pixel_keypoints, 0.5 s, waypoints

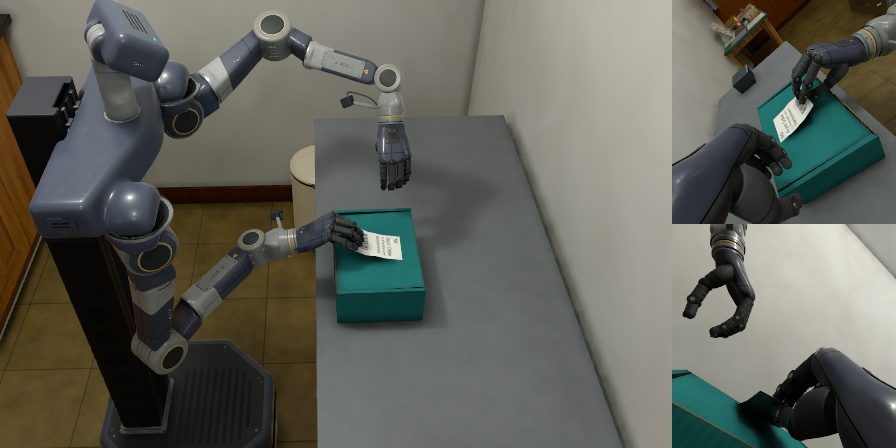R 49 29 1567, 91 29 30, 41 -66 -62, 0, tips 15 40 124, 21 51 126, 4 52 125, -13 51 121, -28 49 109. L 118 -108 1647, 1 73 69, -5 -69 73, 29, tips 15 -25 124, 21 -69 126, 4 -69 125, -12 -69 121, -27 -72 109. Base. Camera 2044, 0 -72 -69

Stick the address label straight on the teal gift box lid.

R473498502517528506521517503t500508497i499493497m500496498r500500500l500500500 L550372500546421501549444498t500500500i500500500m500500500r500500500l500500500 B500500500
